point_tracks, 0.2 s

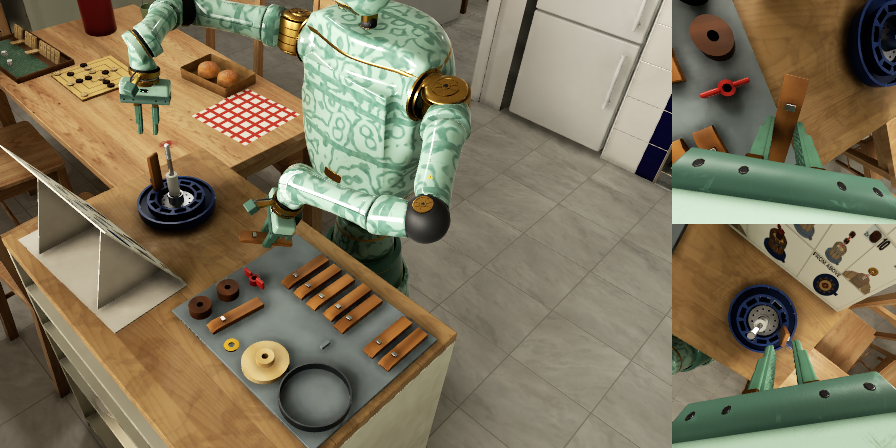R -457 -232 1440, -12 82 56, -98 -3 -17, 24. L -163 30 1397, -40 55 73, -15 -83 54, 27. Base. Camera 1033, 4 -75 -66
0: (144.1, 80.3, 1.373)
1: (156.4, 128.0, 1.444)
2: (137.6, 126.9, 1.436)
10: (283.3, 206.7, 1.309)
11: (265.2, 227.3, 1.410)
12: (266.9, 244.0, 1.385)
base: (0.000, 0.000, 0.000)

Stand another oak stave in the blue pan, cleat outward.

0: (148.2, 79.9, 1.367)
1: (160.4, 127.9, 1.438)
2: (140.1, 128.0, 1.423)
10: (281.0, 206.8, 1.304)
11: (260.8, 227.9, 1.400)
12: (260.2, 235.2, 1.389)
